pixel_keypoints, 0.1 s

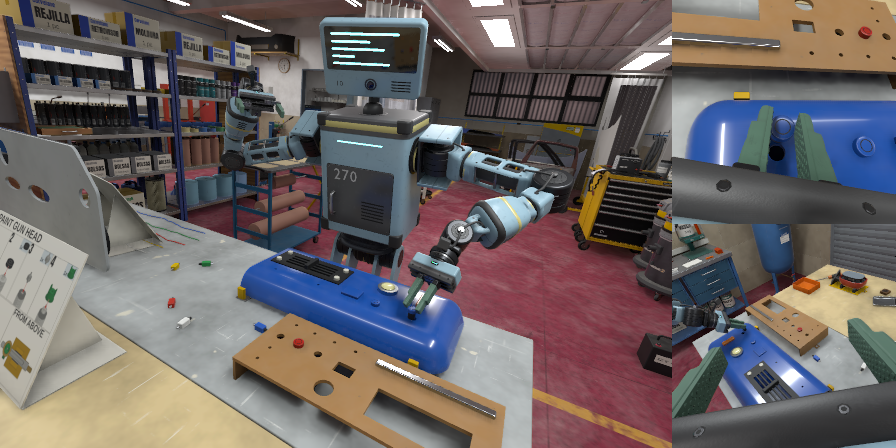R -223 -341 1010, 35 59 -72, -90 2 -43, 110. L 178 185 765, -59 73 -35, -72 -28 63, 21. Base. Camera 479, 8 -94 -33

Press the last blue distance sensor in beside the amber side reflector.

R419312500 L602558510574614503581620520 B500500500
